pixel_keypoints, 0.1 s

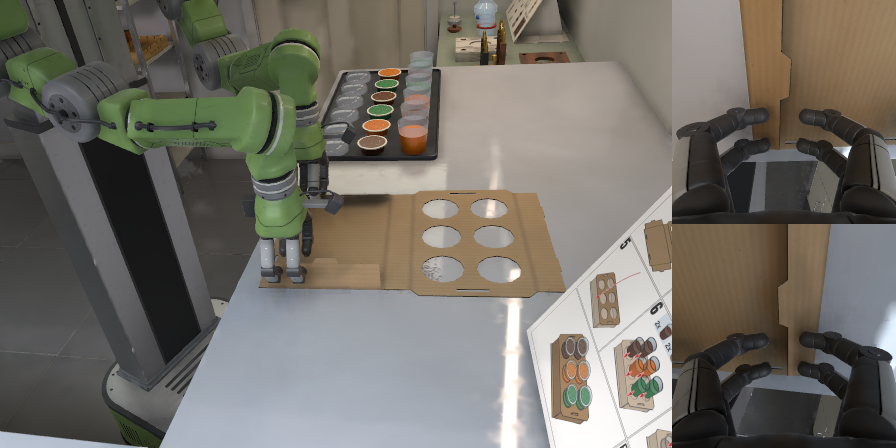R -66 64 859, 11 76 64, -11 65 -75, 29, tips 18 -22 130, 18 23 131, -18 22 130, -18 -22 131. L -44 -42 1009, 8 87 48, -13 49 -86, 29, tips 18 22 131, 18 -23 131, -18 -22 130, -18 22 131. Base. Camera 545, -9 -82 -56

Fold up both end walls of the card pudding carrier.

R445477506460543510456576518i500496498m500498499r500500500 L468376504472480497477466494i500502499m500502500r500500500 B500500500
